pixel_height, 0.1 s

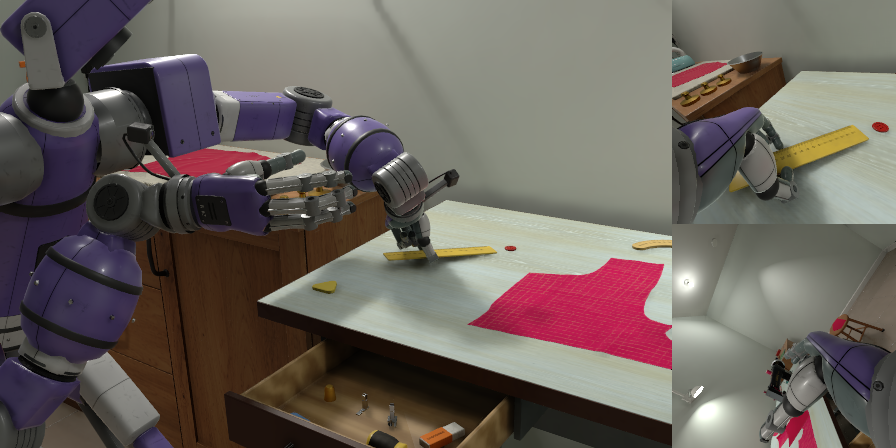R -31 218 815, 89 -13 44, 45 4 -89, 96, tips 15 -12 123, 21 106 124, 4 106 125, -13 107 122. L 137 517 1293, 33 94 7, 24 -1 -97, 18, tips 17 -22 107, 17 -66 108, 6 -44 66, -10 -41 59. Camera 524, -2 33 95, 100 5 0

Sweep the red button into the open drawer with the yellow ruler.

R314144335500500500500 L425240037501500499497t499499499i500503499m500500501r500500501
